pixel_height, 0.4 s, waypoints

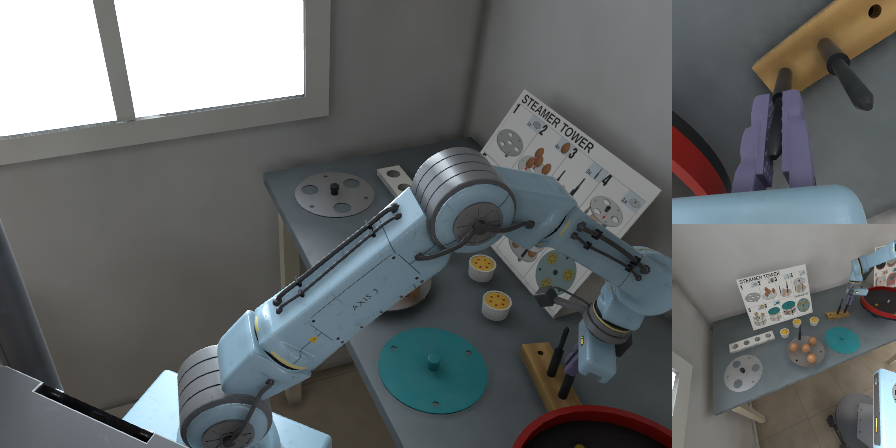R 389 760 659, -24 97 7, 30 0 95, 7. Base. Camera 862, 1 60 80, 100 -2 0

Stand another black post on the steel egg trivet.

R563332151500500500493 B500500500
